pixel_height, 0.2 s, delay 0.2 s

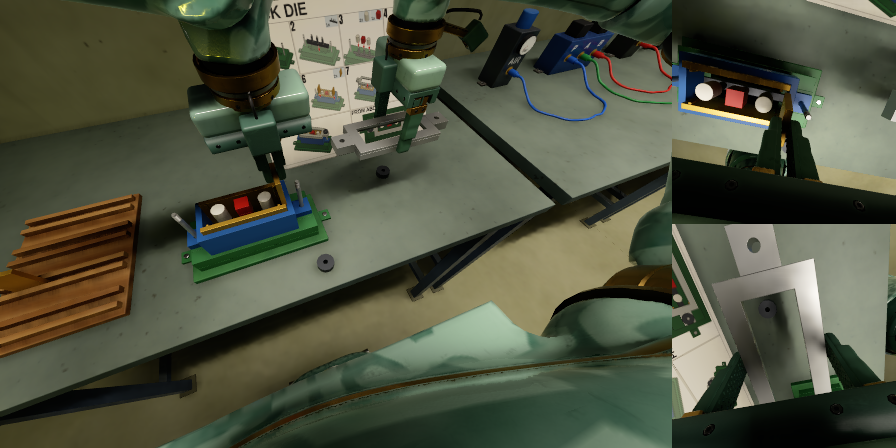R 99 251 357, 0 100 0, 35 0 -94, 80. L -90 235 238, -3 100 9, 94 0 35, 8. Base. Camera 398, 0 85 53, 100 0 0

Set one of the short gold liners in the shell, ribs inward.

R390127149500500500490 L271171155490500496493
